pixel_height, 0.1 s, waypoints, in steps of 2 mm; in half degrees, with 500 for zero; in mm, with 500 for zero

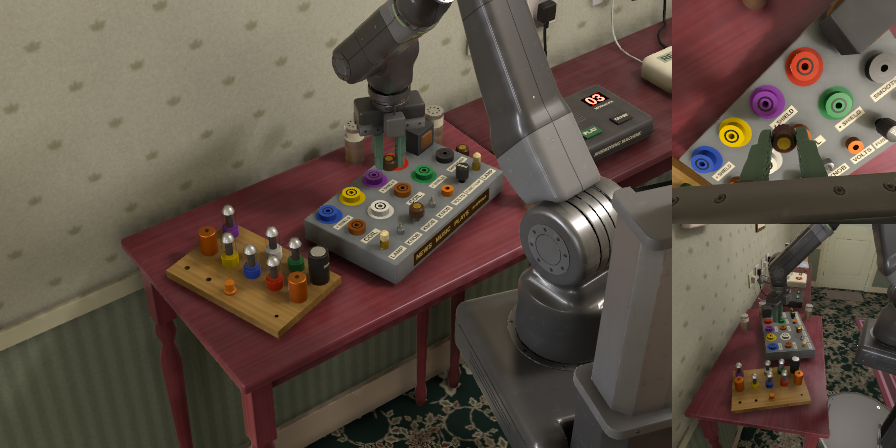R 56 1120 1551, 0 100 0, 98 0 22, 24. Camera 2025, -2 63 78, 100 3 0

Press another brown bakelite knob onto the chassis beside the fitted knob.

R428178450500504500492
